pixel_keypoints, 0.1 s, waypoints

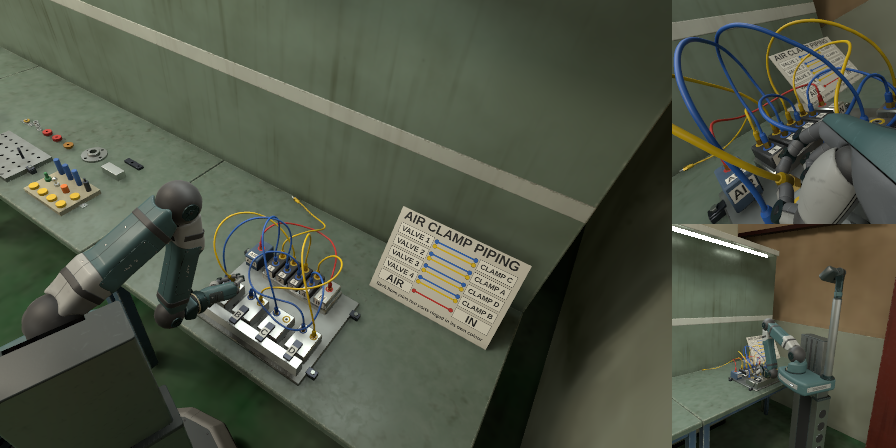R -324 164 1313, 3 -32 95, 100 4 -2, 0, tips 12 35 106, 22 55 109, 7 46 62. Base. Camera 1156, 9 -71 -70

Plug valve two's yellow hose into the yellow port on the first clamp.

R388600502392576503401577504t503508497i499488491m500500500 B499500500
